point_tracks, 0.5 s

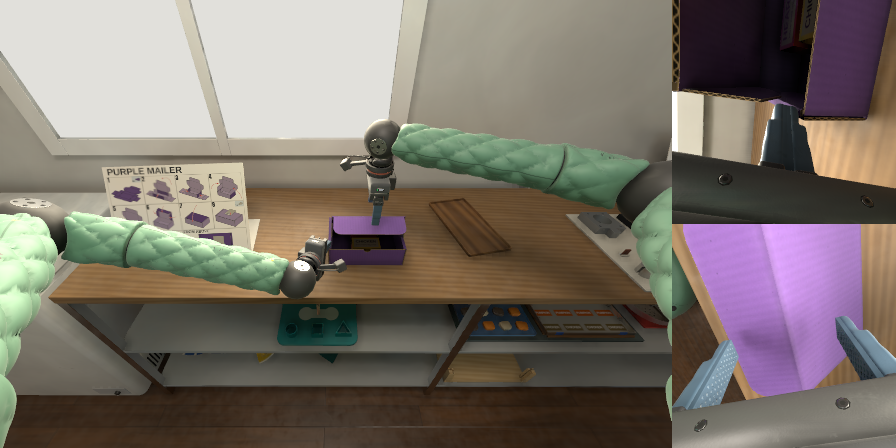R 107 -42 754, -1 74 67, 1 -67 74, 91. L -28 62 808, 30 -32 90, -11 92 37, 0. Base. Head 0 40. Camera 1479, 0 -76 -65
0: (377.6, 171.5, 0.673)
1: (374.7, 221.4, 0.714)
2: (370.9, 196.6, 0.795)
10: (310.7, 261.5, 0.700)
11: (325.6, 246.5, 0.812)
12: (326.2, 240.6, 0.804)
base: (0.000, 0.000, 0.000)
head: (-0.001, 0.699)

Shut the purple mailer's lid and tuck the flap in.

0: (375.4, 181.0, 0.708)
1: (373.4, 229.2, 0.737)
2: (369.9, 206.7, 0.825)
10: (310.5, 261.5, 0.702)
11: (325.2, 246.8, 0.814)
12: (325.9, 240.8, 0.806)
head: (0.002, 0.699)
